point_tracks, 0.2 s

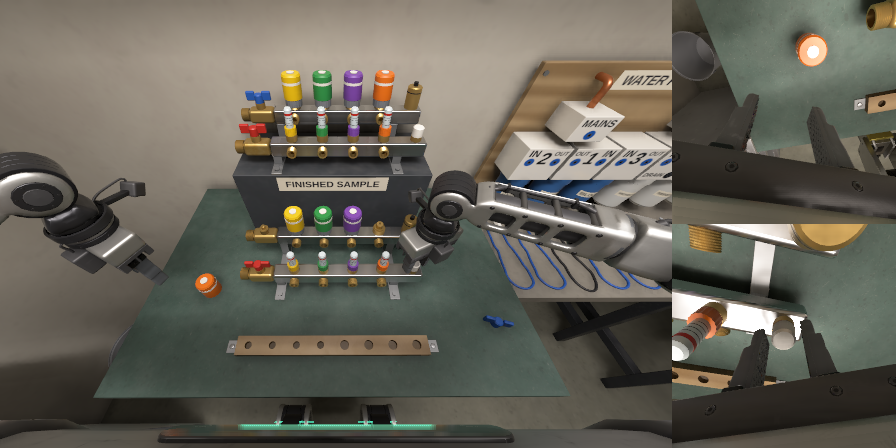R 179 90 506, 0 64 77, 91 -32 27, 33. L -352 89 419, 0 64 77, 91 32 -27, 51. Base. Head 0 50. Camera 1331, 0 -64 -77
0: (431.9, 230.1, 0.414)
1: (404.5, 267.2, 0.499)
2: (423.6, 258.3, 0.514)
10: (94.0, 230.9, 0.327)
11: (160.1, 277.7, 0.410)
12: (134.4, 263.3, 0.429)
base: (0.000, 0.000, 0.000)
head: (0.000, 0.874)

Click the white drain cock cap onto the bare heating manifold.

0: (431.2, 230.6, 0.415)
1: (409.9, 264.7, 0.505)
2: (417.3, 261.3, 0.510)
10: (94.5, 230.9, 0.328)
11: (160.4, 277.7, 0.410)
12: (134.7, 263.3, 0.429)
head: (-0.001, 0.871)
